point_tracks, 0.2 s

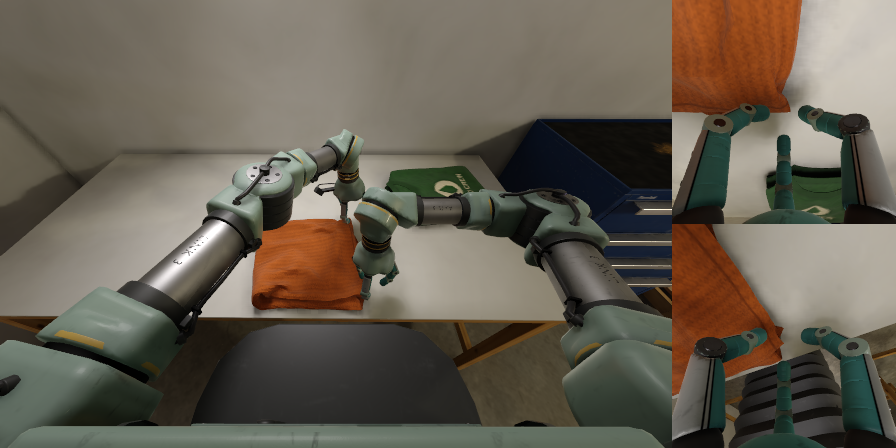R 89 150 583, 4 73 68, 60 53 -60, 46, tips 0 -31 146, 26 16 146, -27 15 147. L 48 -35 755, 9 65 76, -60 -57 56, 39, tips 0 27 146, 24 -14 147, -23 -14 146. Base. Head 0 48. Camera 1388, 0 -67 -75
0: (373.6, 251.3, 0.502)
1: (361.3, 273.3, 0.603)
2: (379.2, 290.9, 0.564)
3: (0.000, -0.031, 0.146)
4: (0.026, 0.016, 0.146)
5: (-0.027, 0.015, 0.147)
10: (347.9, 184.2, 0.664)
11: (344.1, 207.7, 0.771)
12: (355.4, 217.3, 0.738)
13: (0.000, 0.027, 0.146)
14: (0.024, -0.014, 0.147)
15: (-0.023, -0.014, 0.146)
base: (0.000, 0.000, 0.000)
head: (0.001, 0.836)

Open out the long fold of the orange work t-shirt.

0: (370.4, 253.8, 0.510)
1: (360.4, 275.4, 0.611)
2: (378.1, 292.5, 0.570)
5: (-0.027, 0.016, 0.147)
10: (343.5, 186.9, 0.673)
11: (343.7, 210.3, 0.779)
12: (354.8, 219.1, 0.743)
14: (0.024, -0.014, 0.146)
15: (-0.023, -0.013, 0.147)
head: (-0.001, 0.836)
